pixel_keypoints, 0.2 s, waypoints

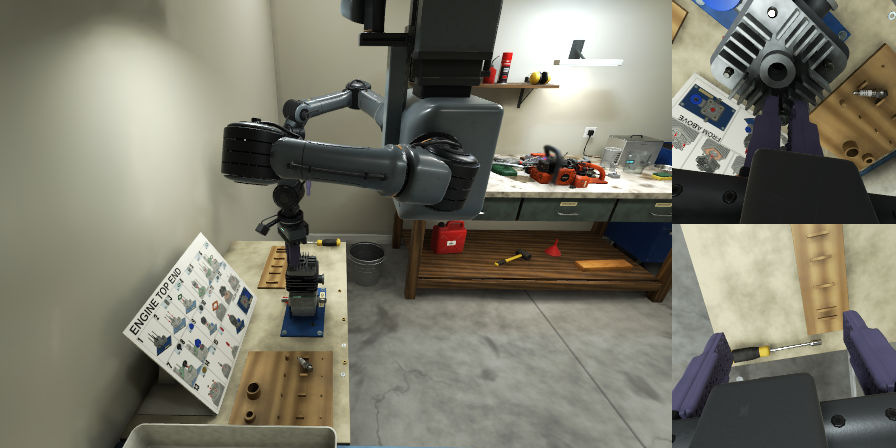R -155 -120 1247, 0 98 22, -100 -1 2, 94. L -124 105 969, -1 89 46, 49 41 -77, 11. Base. Camera 772, 0 -89 -46

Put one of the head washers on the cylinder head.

R457402500 L454498500460558494454546506
